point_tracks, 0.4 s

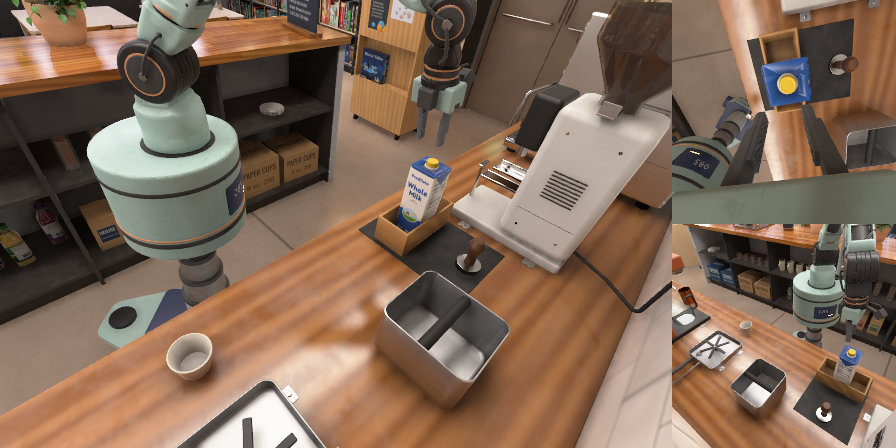R 198 -174 713, 4 71 70, 70 48 -53, 37. Camera 582, 8 -75 -66
0: (438.4, 83.8, 0.629)
1: (417.4, 135.9, 0.729)
2: (440.4, 145.4, 0.698)

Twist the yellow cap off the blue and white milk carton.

0: (449.1, 93.5, 0.650)
1: (421.2, 143.9, 0.743)
2: (443.8, 154.5, 0.715)
